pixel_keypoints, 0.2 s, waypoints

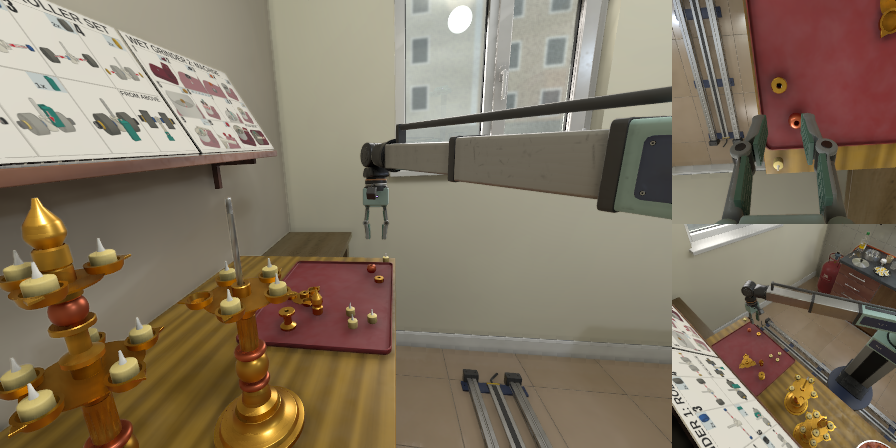R 118 29 891, 2 99 10, -98 -1 22, 34. Camera 403, -6 -97 -25

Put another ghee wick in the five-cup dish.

R543456566552512580536513572
